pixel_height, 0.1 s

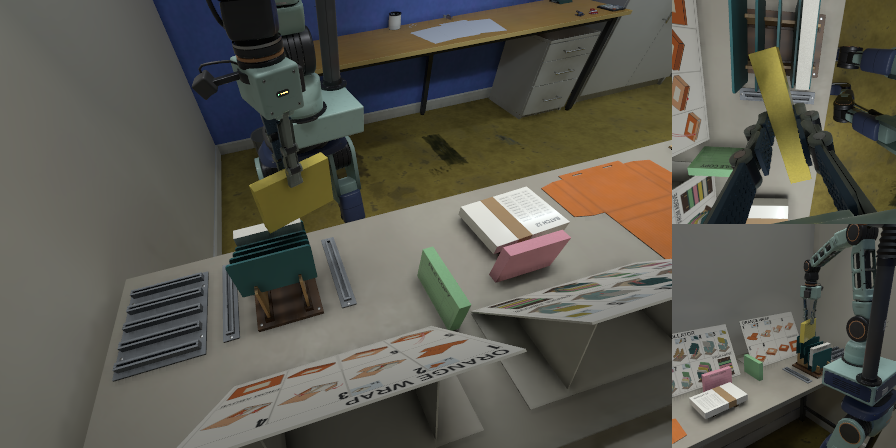R -109 317 431, 0 100 0, -56 0 83, 24. Base. Camera 638, -6 73 68, 100 8 0

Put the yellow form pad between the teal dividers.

R260174323500523500492 B500500500
